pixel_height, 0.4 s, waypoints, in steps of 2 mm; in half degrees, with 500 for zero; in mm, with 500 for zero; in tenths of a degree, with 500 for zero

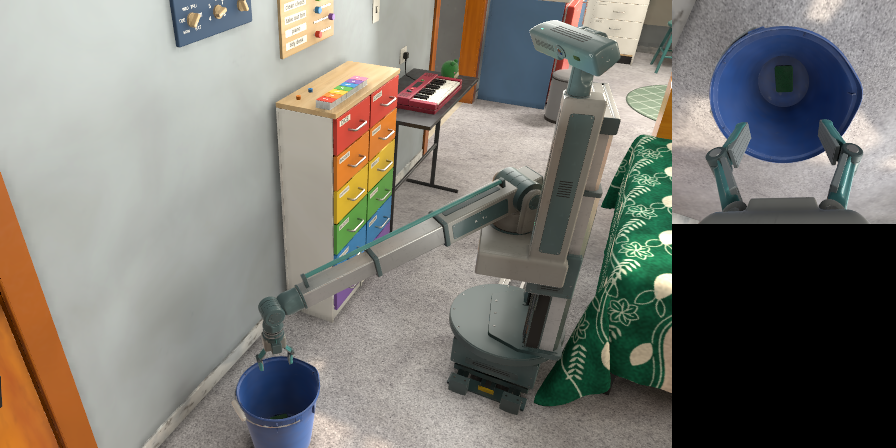R -200 1394 1341, 0 100 0, 95 0 31, 84. Base. Camera 1740, 0 53 85, 100 0 0

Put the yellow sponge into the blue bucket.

done
